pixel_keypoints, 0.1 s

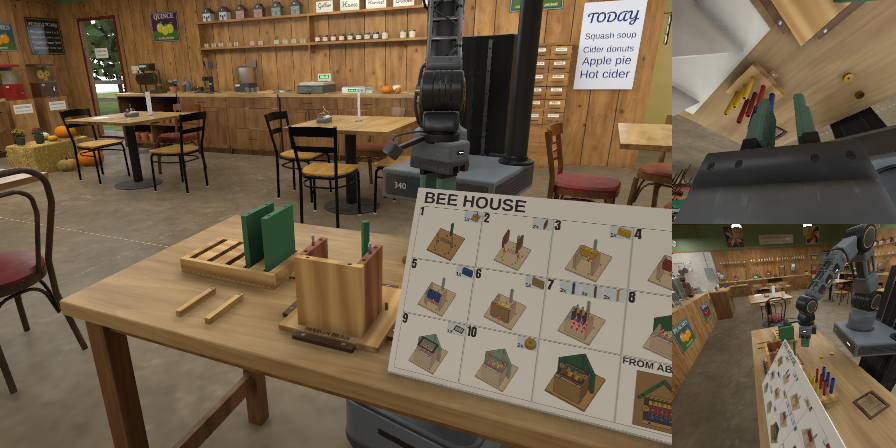R 190 -54 874, 2 95 32, -59 -25 77, 26. Base. Camera 468, -3 -94 -33

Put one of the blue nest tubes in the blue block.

R622359507629458511608452505 B500500500
